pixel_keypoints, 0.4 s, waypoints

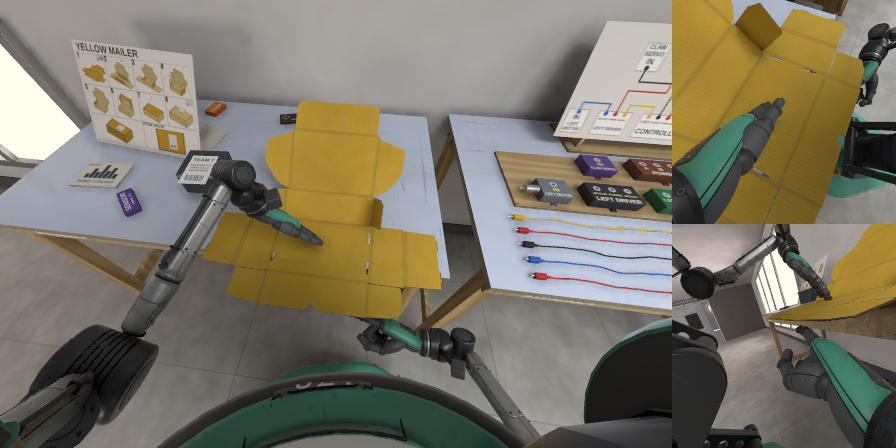R 57 294 573, -82 56 13, -55 -83 14, 0, tips 33 78 95, 27 143 97, 5 40 64, -10 37 59, -22 37 54. L -116 82 568, -8 95 31, -69 17 -70, 30, tips 56 -104 74, 27 -144 97, 4 -154 102, -17 -145 98, -40 -123 85. Base. Head -5 50. Camera 1338, 1 -58 -81

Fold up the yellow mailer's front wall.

R567649501527696500520680501t501501500i500499500m500499500r500500500l500500500 L451481519442559520458551511t499500500m499501501r498501500l500500501 B500500500 E500498
